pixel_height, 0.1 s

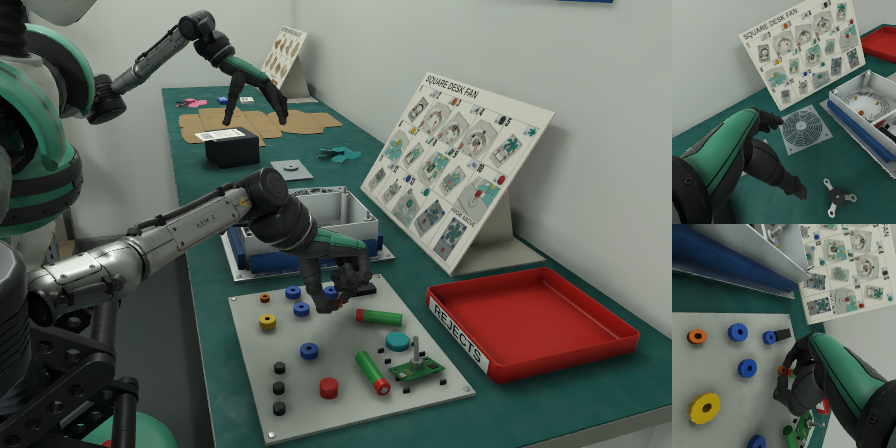R 17 414 620, 31 92 -23, 59 1 81, 2, tips 18 34 106, 18 59 108, 7 43 69, -10 41 61, -21 40 55. L -167 262 1102, 6 95 -30, -98 0 -22, 96, tips 15 12 123, 21 -106 124, 4 -106 125, -12 -107 122, -28 -104 102. Base. Camera 433, 1 42 91, 100 -2 0

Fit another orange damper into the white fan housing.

R338279044500515500498t500501500i500499500m500500500r500500500l500500500 L254118170 B500500500
